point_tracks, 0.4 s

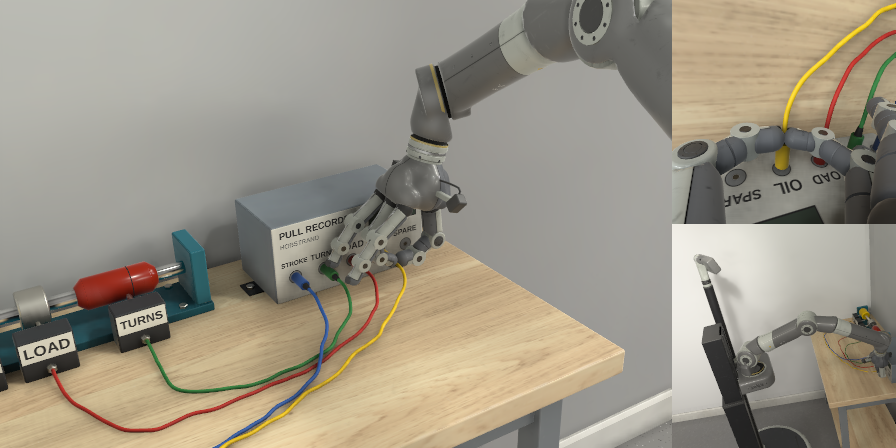R 92 64 1255, -23 93 29, -83 -4 -55, 0, tips 0 -12 157, 30 95 177, 0 10 159, -30 94 176. Camera 624, -5 -91 -42
0: (413.8, 191.7, 1.220)
1: (398.6, 263.7, 1.261)
2: (388.5, 263.6, 1.250)
3: (0.000, -0.012, 0.157)
4: (0.030, 0.095, 0.177)
5: (0.000, 0.010, 0.159)
6: (-0.030, 0.094, 0.176)

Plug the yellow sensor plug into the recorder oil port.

0: (407.8, 187.9, 1.230)
1: (392.9, 259.3, 1.272)
2: (382.6, 259.2, 1.260)
3: (0.000, 0.007, 0.143)
5: (0.000, -0.021, 0.136)
